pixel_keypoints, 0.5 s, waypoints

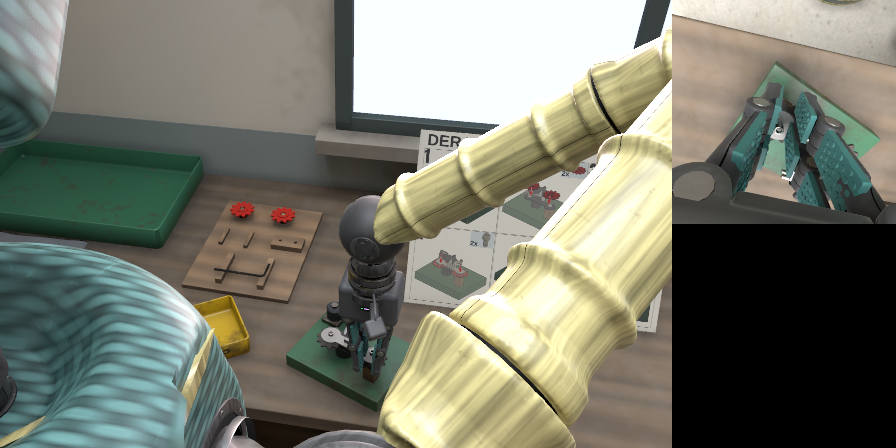R 50 188 1052, 1 78 62, -96 -16 21, 15. Camera 897, -1 -78 -62

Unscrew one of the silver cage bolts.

R528596506530692502523678508
